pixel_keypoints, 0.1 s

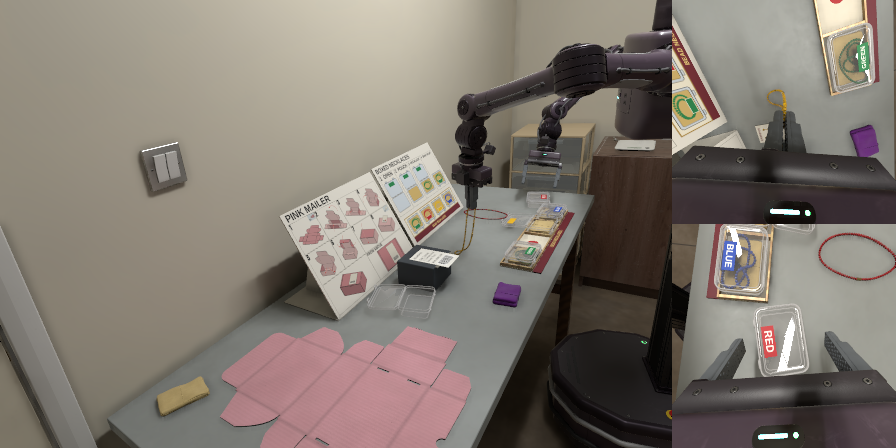R 789 -160 1611, -22 97 -4, -88 -18 44, 102. L 403 -58 1233, 15 89 43, 51 30 -80, 3. Base. Camera 605, -11 -93 -36

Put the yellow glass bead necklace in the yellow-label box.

R707393500 L638387485640446490638445485 B500500500
